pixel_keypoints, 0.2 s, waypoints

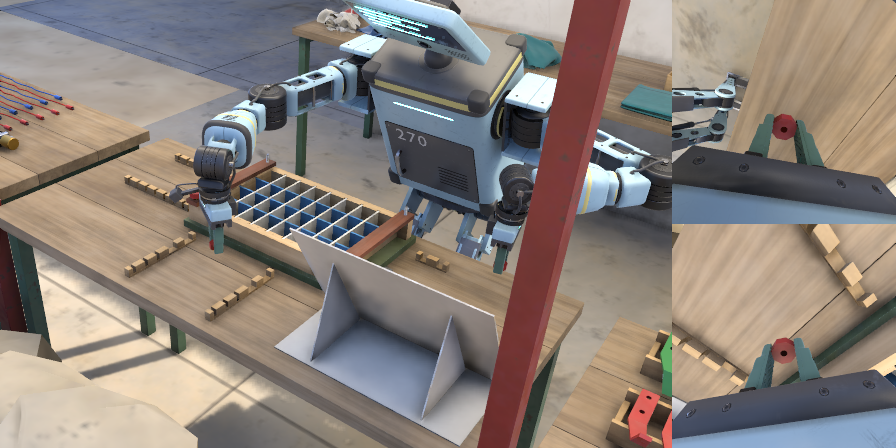R -276 46 1689, -5 86 51, -38 -49 78, 29. L 378 93 1682, -6 86 51, -41 45 -79, 29. Base. Camera 960, 5 -86 -51

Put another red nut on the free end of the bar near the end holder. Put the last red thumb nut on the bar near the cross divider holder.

R379460500381531507379525493 L671492500661561507662556493 B500500500
